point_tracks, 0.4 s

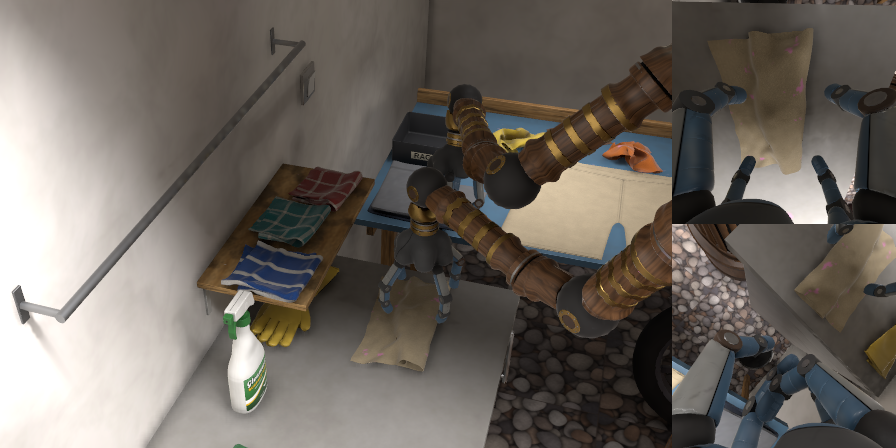R 271 -17 2030, -11 96 26, -95 -18 27, 73, tips 0 -32 179, -25 0 113, 0 61 181, 14 0 153. L 187 154 1838, 2 81 59, 89 -28 36, 148, tips 0 86 179, 81 0 179, 0 -81 179, -79 0 179. Base. Camera 2206, -1 -81 -59
0: (453.6, 168.0, 1.998)
1: (465.3, 219.5, 2.017)
2: (427.7, 212.6, 2.043)
3: (0.000, -0.032, 0.179)
4: (-0.025, 0.000, 0.113)
5: (0.000, 0.061, 0.181)
6: (0.014, 0.000, 0.153)
10: (422.2, 250.0, 1.767)
11: (451.8, 281.3, 1.868)
12: (386.7, 305.0, 1.808)
13: (0.000, 0.086, 0.179)
14: (0.081, 0.000, 0.179)
15: (0.000, -0.081, 0.179)
16: (-0.079, 0.000, 0.179)
base: (0.000, 0.000, 0.000)

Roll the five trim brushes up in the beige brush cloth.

0: (453.6, 168.0, 1.999)
1: (465.2, 219.5, 2.018)
2: (427.7, 212.6, 2.043)
3: (0.000, -0.033, 0.179)
4: (-0.026, 0.000, 0.114)
5: (0.000, 0.060, 0.181)
6: (0.016, 0.000, 0.152)
10: (422.2, 253.4, 1.777)
11: (449.9, 284.8, 1.877)
12: (387.7, 307.7, 1.817)
13: (0.000, 0.081, 0.179)
14: (0.080, 0.000, 0.179)
15: (0.000, -0.080, 0.179)
16: (-0.077, 0.000, 0.179)
